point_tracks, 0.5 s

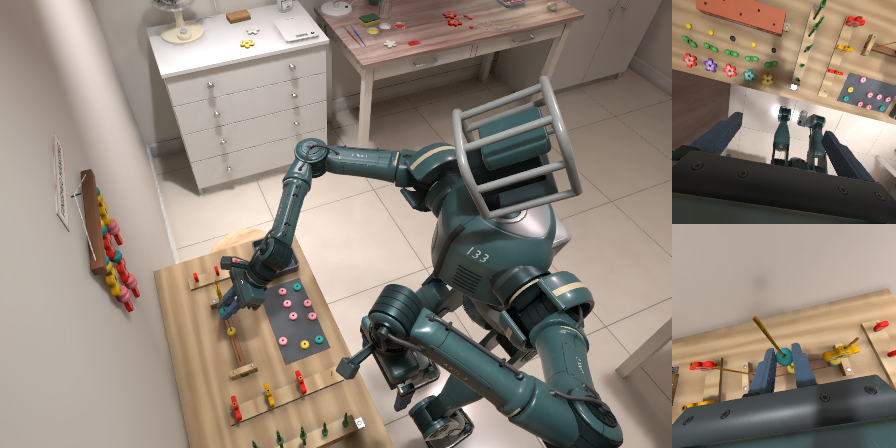R -273 210 1168, -65 67 35, -39 -70 60, 22. L 83 258 827, 0 65 76, -41 -69 59, 110. Base. Camera 1165, 0 -65 -76
0: (252.5, 278.0, 1.125)
1: (225.8, 315.8, 1.155)
2: (221.5, 301.9, 1.181)
10: (389.0, 339.7, 0.736)
11: (366.2, 340.3, 0.866)
12: (401.2, 406.4, 0.789)
base: (0.000, 0.000, 0.000)

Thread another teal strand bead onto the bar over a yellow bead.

0: (257.5, 297.3, 1.192)
1: (232.8, 335.1, 1.217)
2: (227.1, 316.8, 1.252)
10: (388.8, 339.8, 0.736)
11: (366.1, 340.4, 0.866)
12: (401.0, 406.4, 0.789)
